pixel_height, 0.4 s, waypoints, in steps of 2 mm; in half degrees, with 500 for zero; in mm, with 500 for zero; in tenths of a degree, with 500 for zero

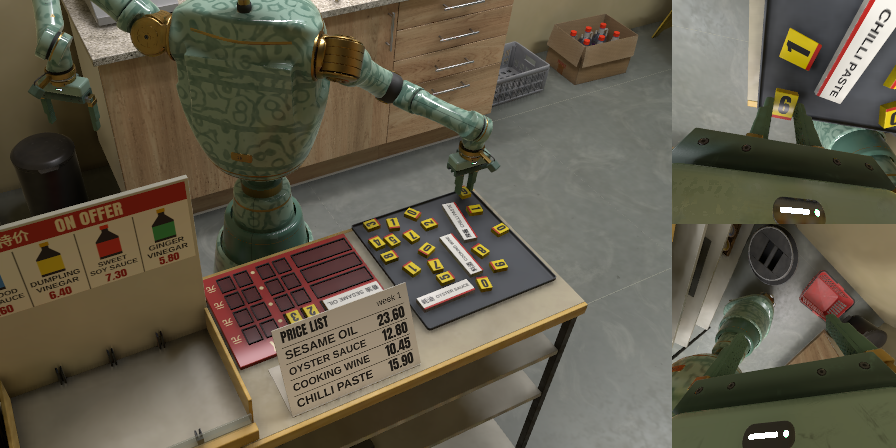R -626 1039 1479, 0 100 0, -97 0 22, 110. L 400 1300 1563, 1 100 0, -91 1 -42, 29. Base. Camera 2140, 2 68 73, 100 -3 0

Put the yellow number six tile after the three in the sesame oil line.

R073120550 L449194431500500500471 B500500500
